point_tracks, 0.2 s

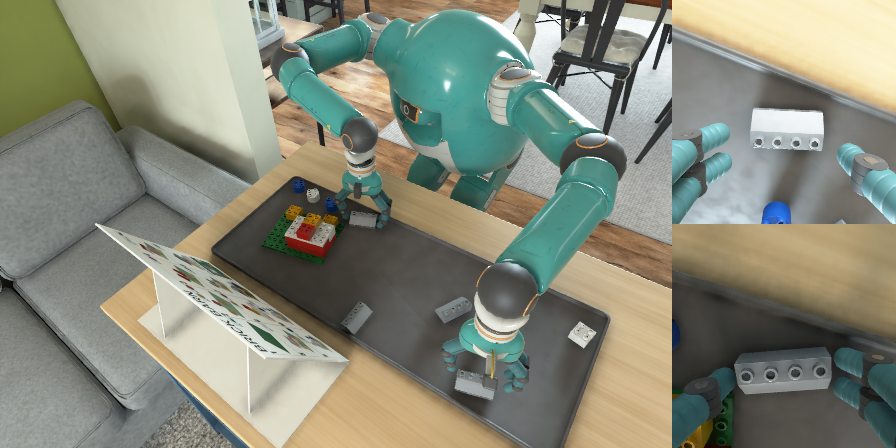R 65 -17 1044, 7 69 72, 96 16 -24, 69, tips 0 -43 145, 12 43 146, -12 43 147. L 241 247 726, 9 69 72, -94 -17 29, 76, tips 0 47 146, 12 -46 147, -12 -45 147. Base. Camera 775, -8 -69 -72
0: (360.8, 177.6, 0.958)
1: (344.4, 213.1, 1.055)
2: (380.5, 218.7, 1.033)
3: (0.000, -0.043, 0.145)
4: (0.012, 0.043, 0.146)
5: (-0.012, 0.043, 0.147)
10: (491.3, 334.4, 0.640)
11: (450.3, 363.3, 0.739)
12: (509.7, 378.6, 0.712)
13: (0.000, 0.047, 0.146)
14: (0.012, -0.046, 0.147)
15: (-0.012, -0.045, 0.147)
base: (0.000, 0.000, 0.000)

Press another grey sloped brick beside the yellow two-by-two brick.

0: (361.0, 177.5, 0.959)
1: (346.1, 213.7, 1.054)
2: (379.0, 217.8, 1.036)
3: (0.000, -0.038, 0.145)
4: (0.012, 0.038, 0.146)
5: (-0.012, 0.038, 0.147)
10: (491.3, 334.5, 0.640)
11: (450.1, 363.3, 0.740)
12: (510.0, 378.7, 0.712)
14: (0.012, -0.047, 0.147)
15: (-0.012, -0.046, 0.147)
